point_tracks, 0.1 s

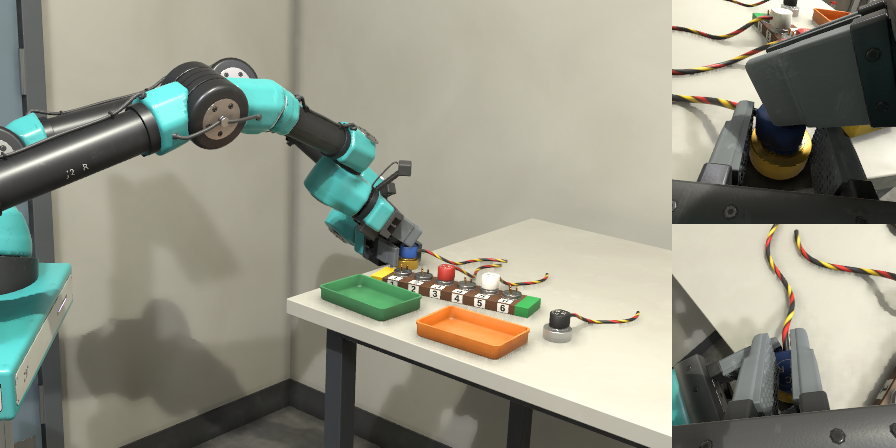R 140 19 1945, 79 52 33, 20 28 -94, 13. L 131 56 1962, 55 32 -77, -83 14 -53, 44. Camera 609, 2 -96 -27
0: (359.6, 199.8, 1.906)
1: (406.8, 230.6, 1.961)
2: (411.5, 235.7, 1.930)
10: (367.6, 231.4, 2.055)
11: (390.0, 254.7, 1.945)
12: (416.8, 249.5, 1.979)

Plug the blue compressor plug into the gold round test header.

0: (359.3, 209.2, 1.911)
1: (405.8, 240.5, 1.966)
2: (410.6, 245.6, 1.935)
10: (367.7, 231.3, 2.055)
11: (392.2, 254.2, 1.948)
12: (414.8, 249.9, 1.977)
